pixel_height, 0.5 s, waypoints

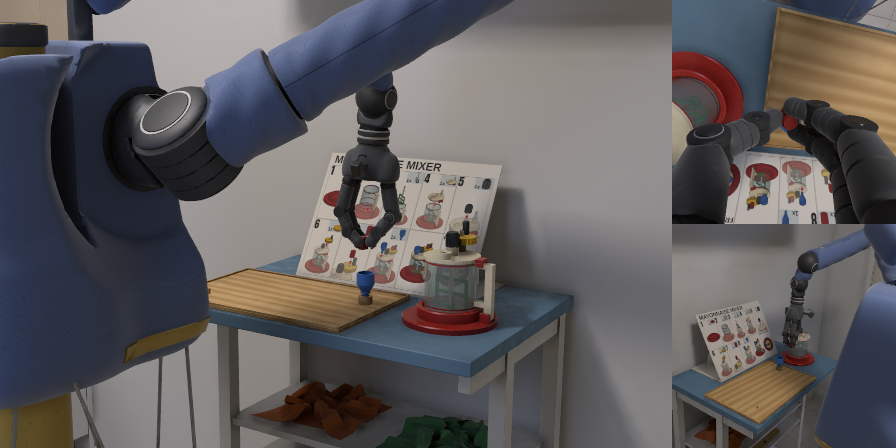R 58 361 1739, -6 100 3, -89 -7 45, 1, tips 0 -12 176, 15 9 176, -15 15 178. Camera 514, 0 19 98, 100 0 0

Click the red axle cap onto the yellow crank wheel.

R422209205500485500499t500515493i500495498m500484493
